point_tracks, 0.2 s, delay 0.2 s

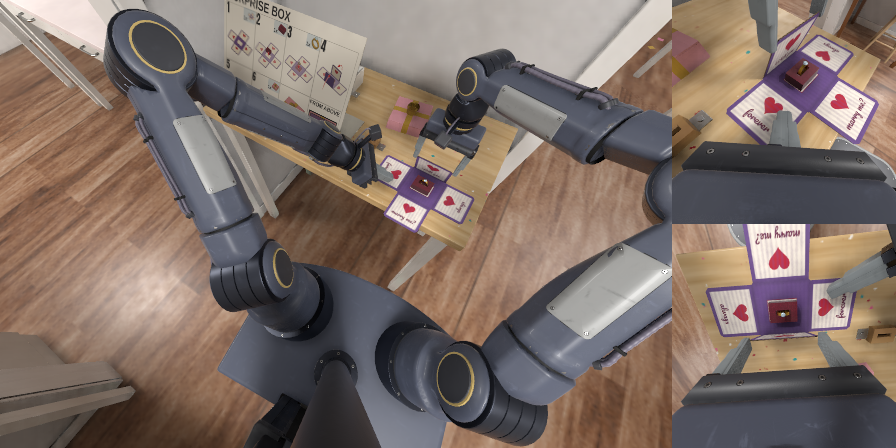R 252 -157 632, 0 42 91, -84 -49 23, 97. L 142 -129 693, 77 24 59, 4 91 -42, 0. Base. Camera 592, 0 -42 -91
0: (457.1, 122.6, 0.523)
1: (458.1, 170.5, 0.619)
2: (414.7, 150.1, 0.645)
10: (355.3, 158.8, 0.622)
11: (387.4, 178.9, 0.689)
12: (386.4, 172.9, 0.698)
base: (0.000, 0.000, 0.000)

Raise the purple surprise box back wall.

0: (450.8, 133.2, 0.527)
1: (452.3, 179.1, 0.622)
2: (410.2, 159.0, 0.648)
10: (355.3, 159.1, 0.623)
11: (387.1, 179.3, 0.691)
12: (386.2, 173.2, 0.699)
